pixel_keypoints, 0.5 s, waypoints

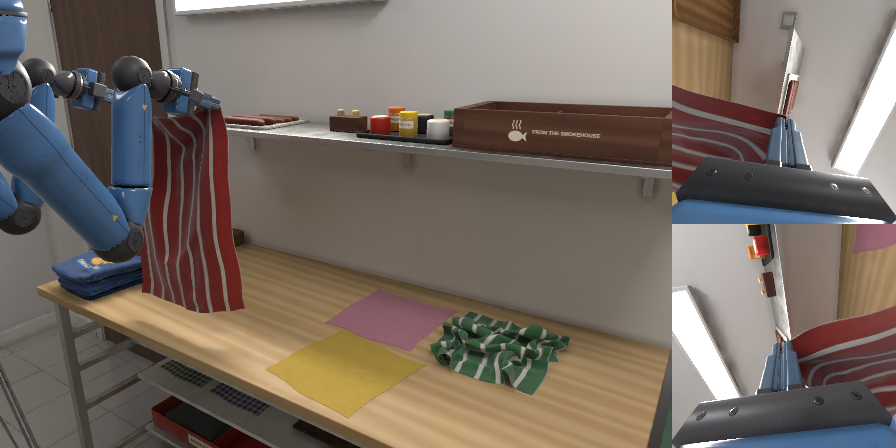R -286 -278 1257, 50 5 86, -14 99 2, 2. L -559 -324 1421, 51 5 86, 16 -99 -3, 2. Base. Camera 724, -2 -95 -30

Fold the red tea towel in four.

R337299501378310501375328501 L245295501287311501286318500 B500500500
